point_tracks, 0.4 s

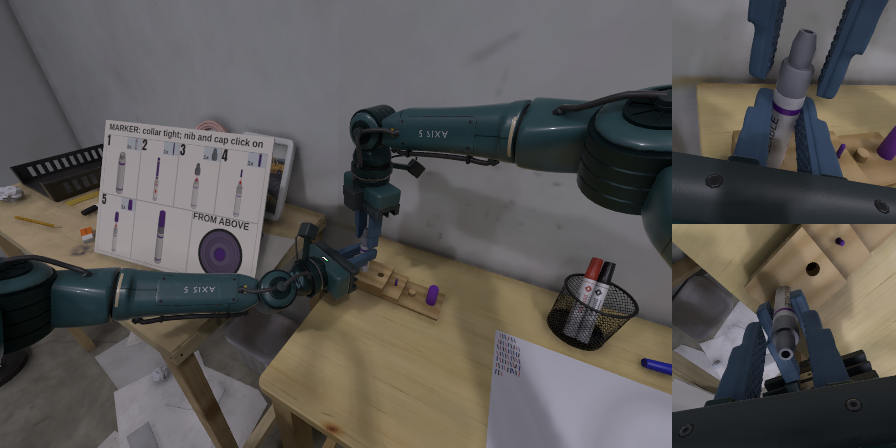R 60 24 557, 0 83 55, 49 48 -73, 30. L 61 55 577, 77 -26 58, 63 43 -65, 18. Base. Camera 440, 0 -83 -55
0: (369.8, 179.2, 0.490)
1: (358.8, 229.1, 0.575)
2: (373.2, 242.2, 0.539)
10: (317.2, 271.5, 0.508)
11: (371.8, 255.0, 0.565)
12: (358.7, 245.8, 0.590)
base: (0.000, 0.000, 0.000)

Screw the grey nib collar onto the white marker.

0: (370.2, 171.7, 0.483)
1: (358.2, 223.8, 0.566)
2: (374.5, 236.0, 0.532)
10: (317.2, 271.6, 0.508)
11: (368.4, 252.7, 0.571)
12: (361.5, 247.9, 0.584)
